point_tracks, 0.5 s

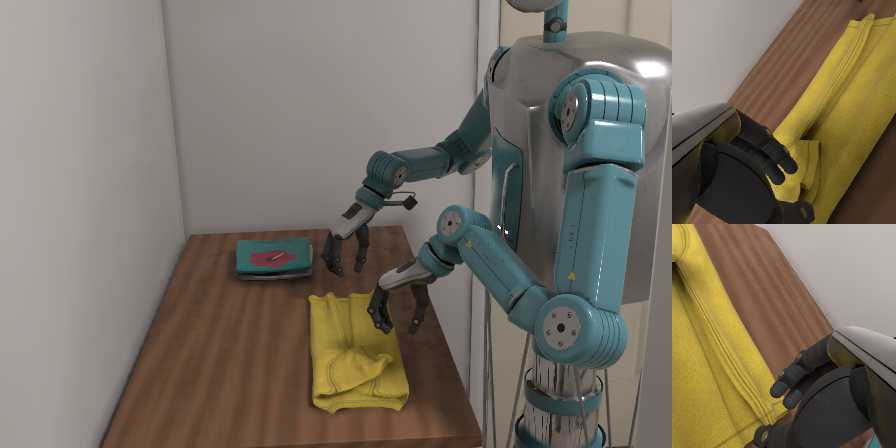R 26 92 1617, 0 95 31, -87 16 -47, 28, tips 15 25 125, 21 68 126, 4 68 125. L 112 177 1352, 0 95 32, 95 10 -29, 28, tips 15 -25 124, 21 -68 125, 4 -68 125. Base. Camera 683, -3 -95 -32
0: (347.4, 212.4, 1.580)
1: (357.1, 265.1, 1.629)
2: (337.4, 269.3, 1.606)
3: (0.015, 0.025, 0.125)
4: (0.021, 0.068, 0.126)
5: (0.004, 0.068, 0.125)
10: (400.9, 260.5, 1.313)
11: (412.6, 326.2, 1.345)
12: (385.8, 322.6, 1.359)
13: (0.015, -0.025, 0.124)
14: (0.021, -0.068, 0.125)
15: (0.004, -0.068, 0.125)
base: (0.000, 0.000, 0.000)

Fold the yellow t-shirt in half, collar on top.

0: (339.2, 206.5, 1.577)
1: (348.5, 258.3, 1.631)
2: (332.4, 264.5, 1.599)
10: (395.0, 248.2, 1.334)
11: (407.2, 313.9, 1.362)
12: (382.4, 309.0, 1.384)
15: (0.004, -0.069, 0.125)
